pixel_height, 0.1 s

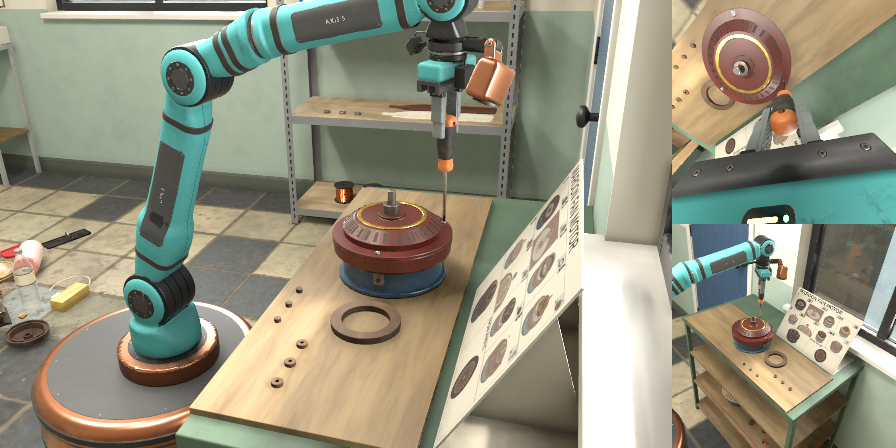R 180 338 1130, 0 100 0, 67 0 74, 31. Base. Camera 620, -1 41 91, 100 4 0

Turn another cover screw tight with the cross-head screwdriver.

R445128281501567501469 B500500500
